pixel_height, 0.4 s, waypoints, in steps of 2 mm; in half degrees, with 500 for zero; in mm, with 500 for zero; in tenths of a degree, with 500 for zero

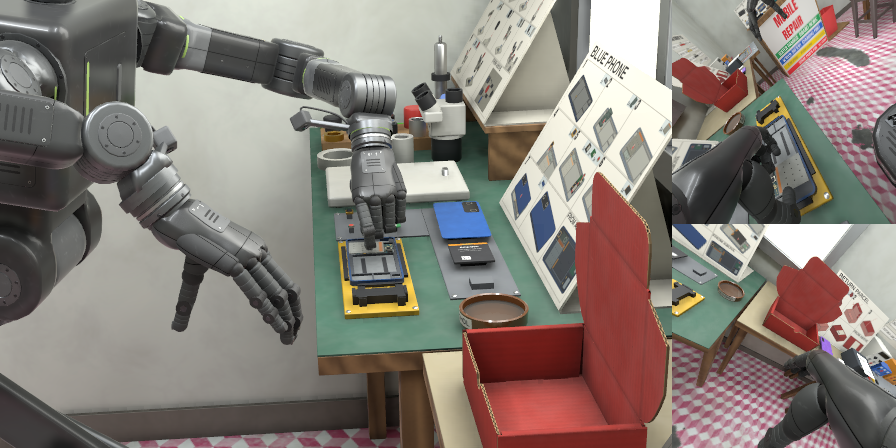R -125 461 972, 0 100 0, 99 0 -15, 96, tips 15 -12 123, 21 106 124, 4 106 125, -13 107 122, -28 104 102. L 21 558 1421, 0 100 0, -6 0 100, 29, tips 16 -16 107, 16 -78 108, 6 -43 74, -10 -40 66, -21 -39 59. Base. Camera 1329, -2 35 94, 100 5 0

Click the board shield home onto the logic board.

R234321434 L367246383500500500480t502487499i502513500m500500500r500500500l500500500 B500500500
